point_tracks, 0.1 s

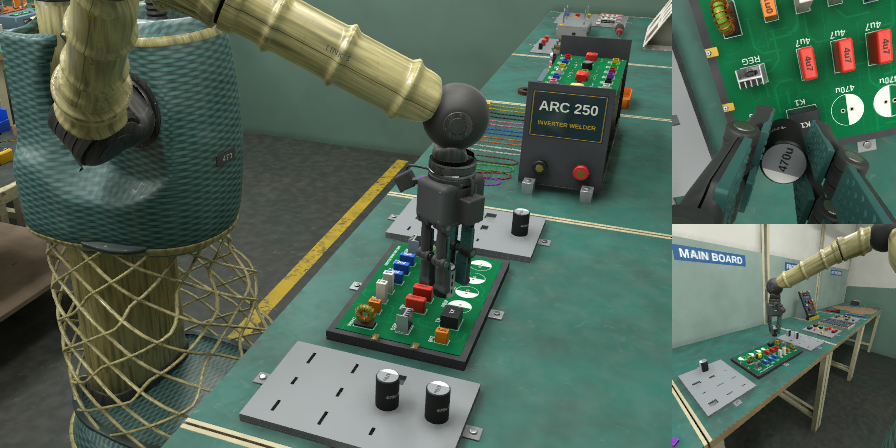R 156 68 1104, 0 90 43, 78 -27 56, 27. Base. Camera 639, 0 -90 -43
0: (449.4, 193.6, 1.052)
1: (432.3, 275.8, 1.091)
2: (455.4, 265.9, 1.117)
base: (0.000, 0.000, 0.000)

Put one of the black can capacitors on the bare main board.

0: (462.0, 181.1, 1.093)
1: (449.9, 256.7, 1.143)
2: (462.6, 255.2, 1.147)
